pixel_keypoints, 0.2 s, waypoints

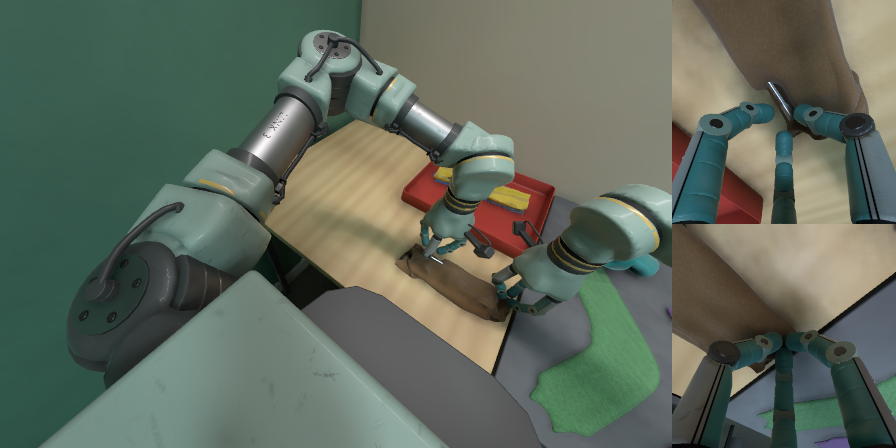R 360 148 463, 0 64 77, 91 32 -27, 6, tips 0 -11 147, 9 5 146, -10 6 147. L 229 58 533, 0 64 77, -64 59 -49, 23, tips 0 20 146, 17 -10 147, -17 -10 147. Base. Camera 482, 0 -64 -77

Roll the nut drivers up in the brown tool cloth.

R713565512665604508676610512t500500500i500500500m500499500 L613488510589547505598527511t500500500i500500500m500500500 B500500500
